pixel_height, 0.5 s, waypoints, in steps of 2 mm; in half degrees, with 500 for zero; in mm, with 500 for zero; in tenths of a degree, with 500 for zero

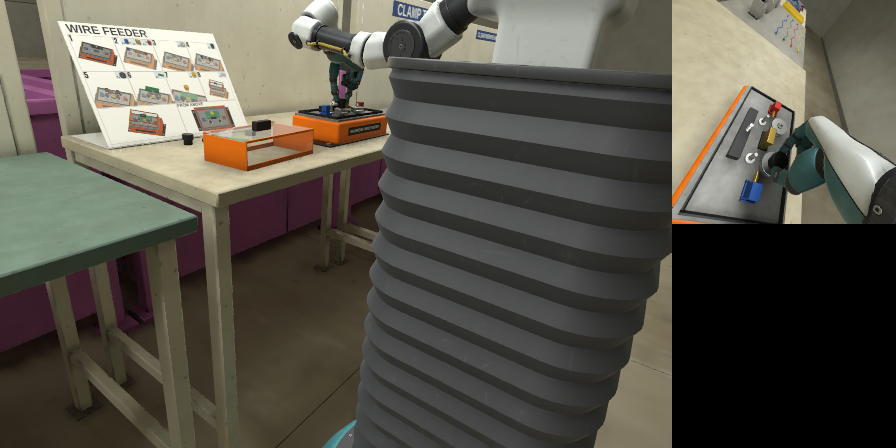R 25 120 1223, 0 100 0, 74 0 67, 11, tips 16 29 124, 16 65 125, 7 45 62, -10 42 56, -22 41 51. Base. Camera 1089, 2 38 92, 100 -6 0

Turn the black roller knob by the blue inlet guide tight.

R342096485499437500507t500495500i500505500m500499501r500500500l501499501 B500500500
